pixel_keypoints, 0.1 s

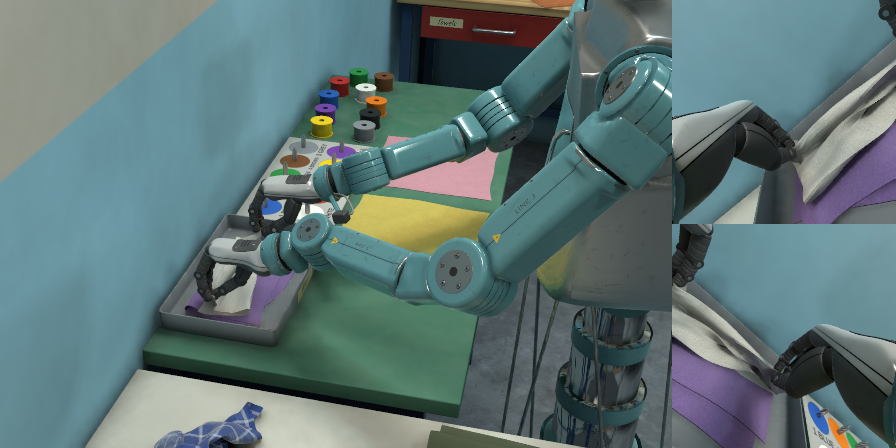R -130 7 1730, -44 72 53, -86 -50 -5, 0, tips 17 39 122, 21 55 123, 4 46 125. L -198 108 1568, -45 72 53, 86 51 4, 0, tips 16 -41 123, 21 -54 125, 5 -47 125. Base. Camera 917, 2 -87 -49

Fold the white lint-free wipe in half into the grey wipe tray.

R457435501435515501425506501t499508497i500498499m501495497 L408522501383606501373598501t501483493i500513495m500506496 B500500500
